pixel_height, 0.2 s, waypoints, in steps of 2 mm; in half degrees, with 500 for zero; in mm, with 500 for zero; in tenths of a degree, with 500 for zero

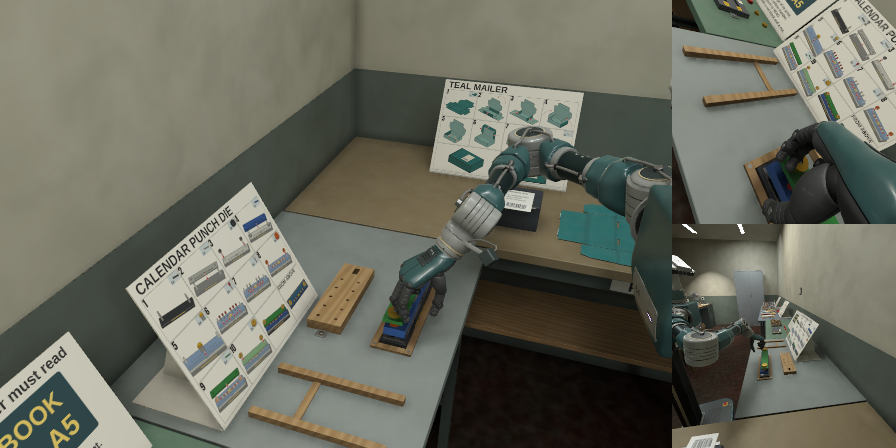R 162 748 976, -1 100 0, -97 -1 -24, 41, tips 15 17 125, 24 76 125, 6 71 123, -10 40 66, -21 39 59. Base. Camera 1632, 0 49 87, 100 0 0

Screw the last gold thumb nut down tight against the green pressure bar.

R411314440500500499505t500499500i500500500m502510503l500500500 B500500501
